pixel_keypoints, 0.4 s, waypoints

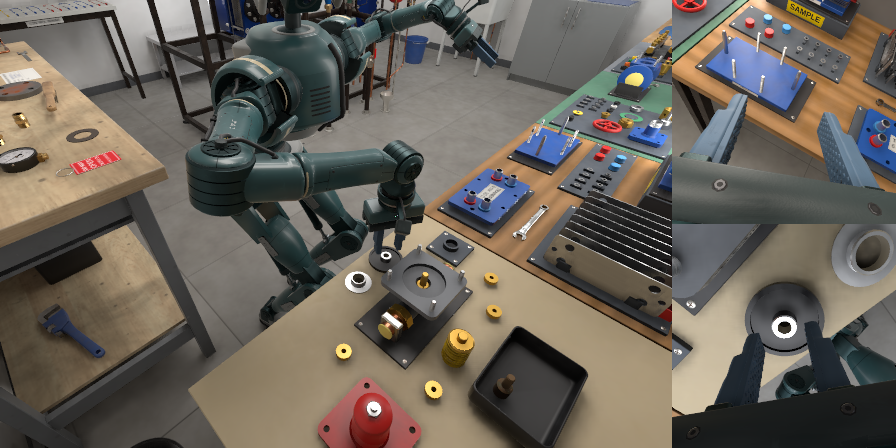R 112 46 736, 0 73 68, -97 17 -19, 35. L 455 -482 1000, 75 65 11, -42 61 -67, 60. Base. Camera 1354, 1 -74 -67

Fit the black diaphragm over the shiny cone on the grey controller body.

R554483532 B500500500
